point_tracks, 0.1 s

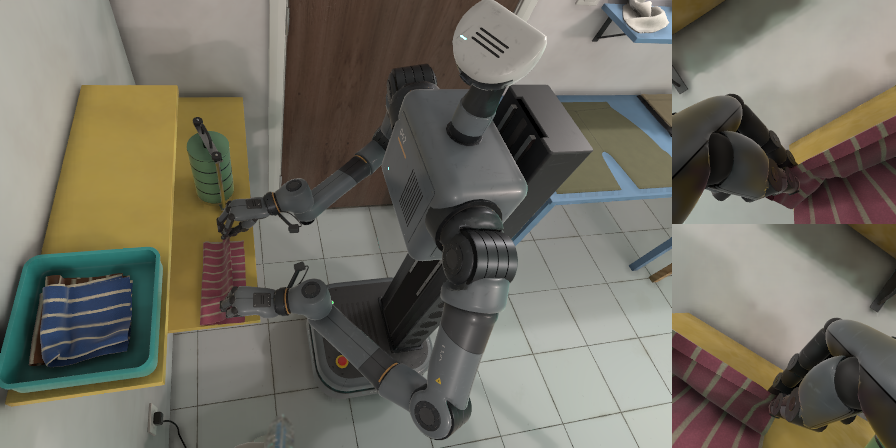R -296 26 1111, -64 61 48, -72 -25 -64, 0, tips 15 40 124, 24 51 125, 6 50 124, -14 43 56. L -260 195 999, -69 35 63, 72 25 65, 0, tips 16 -40 125, 24 -50 125, 6 -47 125, -14 -42 56. Base. Camera 1026, 14 -56 -82
0: (249.2, 204.8, 1.054)
1: (228.7, 233.6, 1.117)
2: (222.1, 231.8, 1.105)
3: (0.015, 0.040, 0.124)
4: (0.024, 0.051, 0.125)
5: (0.006, 0.050, 0.124)
6: (-0.014, 0.043, 0.056)
10: (256.2, 291.5, 0.923)
11: (231.7, 303.9, 1.005)
12: (224.4, 302.9, 0.992)
13: (0.016, -0.040, 0.125)
14: (0.024, -0.050, 0.125)
15: (0.006, -0.047, 0.125)
16: (-0.014, -0.042, 0.056)
base: (0.000, 0.000, 0.000)

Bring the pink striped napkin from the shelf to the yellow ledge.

0: (252.7, 207.3, 1.065)
1: (232.1, 235.8, 1.128)
2: (225.6, 234.1, 1.115)
3: (0.021, 0.072, 0.109)
4: (0.022, 0.032, 0.116)
5: (0.006, 0.035, 0.116)
10: (259.9, 293.5, 0.933)
11: (235.2, 305.6, 1.016)
12: (228.1, 304.6, 1.003)
13: (0.022, -0.076, 0.108)
14: (0.022, -0.033, 0.117)
15: (0.006, -0.033, 0.116)
16: (-0.013, -0.042, 0.057)
